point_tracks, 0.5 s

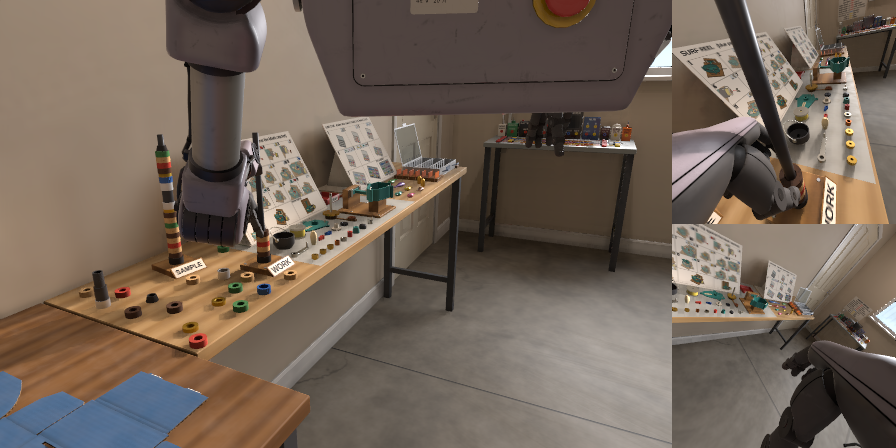R 412 -154 930, 2 95 30, 0 -30 95, 96, tips 15 -12 123, 26 105 124, 5 106 125, -16 106 122, -40 102 103. L -184 14 1140, 39 87 30, 18 25 -95, 15, tips 15 -25 124, 22 -67 126, 5 -44 67, -12 -41 60, -27 -39 54. Base. Camera 445, -2 -95 -30
0: (552.1, 80.8, 0.894)
1: (558.2, 149.1, 0.875)
2: (533.3, 140.8, 0.986)
3: (0.015, -0.012, 0.123)
4: (0.026, 0.105, 0.124)
5: (0.005, 0.106, 0.125)
6: (-0.016, 0.106, 0.122)
7: (-0.040, 0.102, 0.103)
10: (235.6, 184.3, 1.104)
11: (258.6, 230.9, 1.124)
12: (258.3, 227.0, 1.157)
13: (0.015, -0.025, 0.124)
14: (0.022, -0.067, 0.126)
15: (0.005, -0.044, 0.067)
16: (-0.012, -0.041, 0.060)
17: (-0.027, -0.039, 0.054)
base: (0.000, 0.000, 0.000)

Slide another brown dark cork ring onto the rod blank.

0: (552.1, 80.8, 0.894)
1: (558.2, 149.1, 0.875)
2: (533.3, 140.7, 0.986)
10: (222.4, 188.4, 1.098)
11: (245.9, 235.1, 1.117)
12: (245.7, 230.8, 1.153)
13: (0.015, -0.022, 0.124)
14: (0.022, -0.068, 0.126)
15: (0.005, -0.044, 0.066)
16: (-0.012, -0.041, 0.058)
17: (-0.027, -0.039, 0.053)
